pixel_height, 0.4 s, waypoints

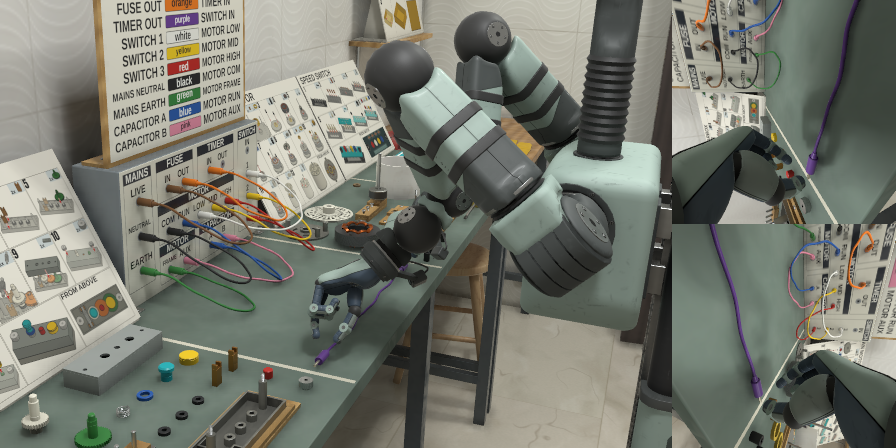R 146 524 1408, 21 80 56, -93 -1 36, 11, tips 13 23 104, 13 56 106, 5 36 62, -8 34 55. L 3 523 1054, -24 81 -54, 93 2 -38, 11, tips 13 -23 104, 13 -56 106, 6 -37 62, -8 -34 55. Base. Camera 566, 1 32 95, 100 -3 0

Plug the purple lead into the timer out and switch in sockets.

R400252038500500499501t500500500i500500500m500500500r500500500 L322334038500500499499t500500500i500500500m500500500r500500500 B500500500
